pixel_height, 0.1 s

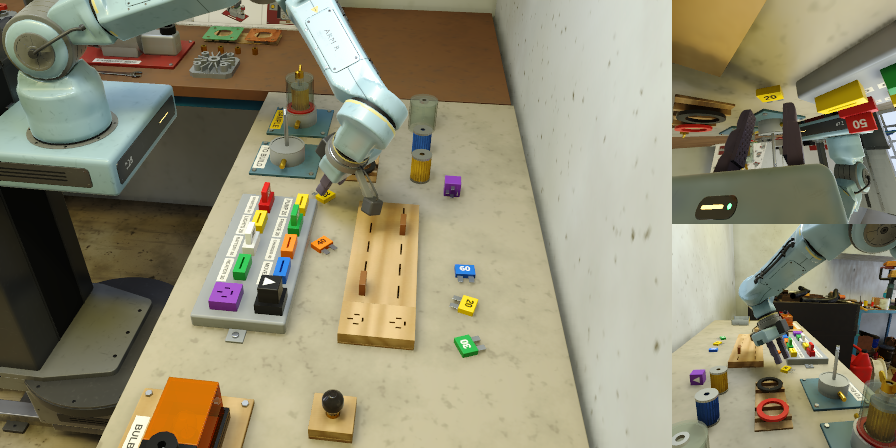R -18 581 859, -36 87 34, -68 0 -73, 34. Camera 620, 0 61 79, 100 0 0

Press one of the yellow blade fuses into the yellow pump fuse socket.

R324186039500500500500
